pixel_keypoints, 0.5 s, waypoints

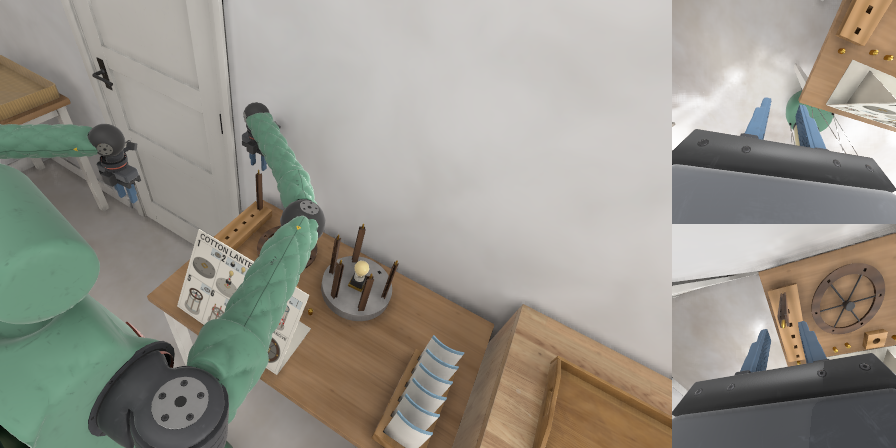R -291 -224 1464, -12 67 73, 85 45 -28, 40. L -649 -87 1215, -12 68 73, 89 39 -22, 36. Base. Camera 1981, 11 -68 -73

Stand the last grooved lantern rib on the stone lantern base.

R421396541416429538429438538 L281412501 B500500500
